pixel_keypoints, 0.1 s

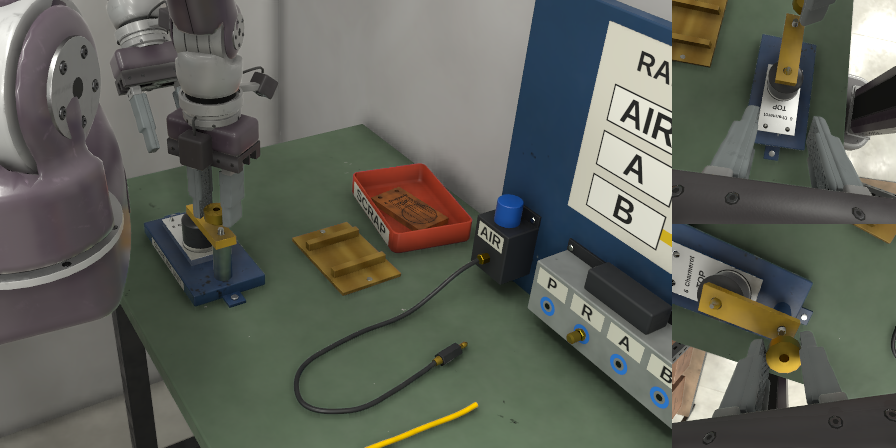R -143 -19 966, -3 83 55, 90 27 -35, 30. L -217 -114 1067, 28 96 -1, -86 25 -44, 45. Base. Camera 1424, 3 -83 -55

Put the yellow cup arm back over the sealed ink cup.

R377340503376471497389477508 L311241500 B500500500
